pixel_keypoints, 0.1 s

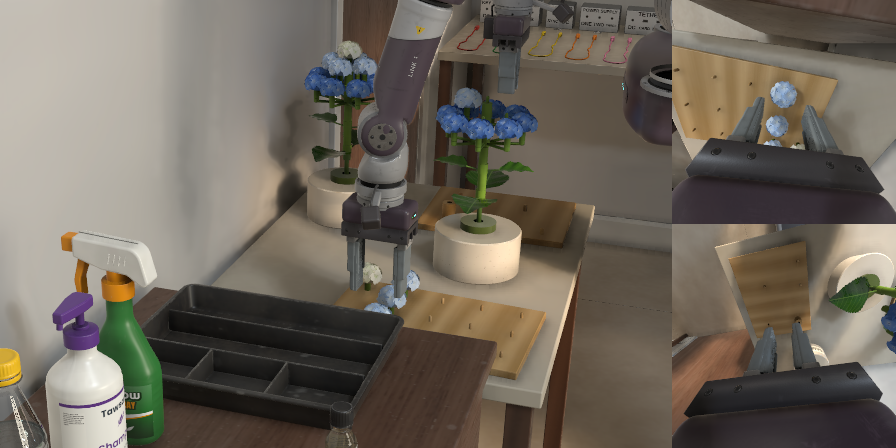R 297 -242 1888, -1 93 37, -30 35 -89, 25. L 59 82 1528, -1 93 37, -93 -14 33, 54. Base. Camera 1446, 2 -93 -37

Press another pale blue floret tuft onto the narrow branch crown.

R675187500 L544471501516584501566597501 B500500500
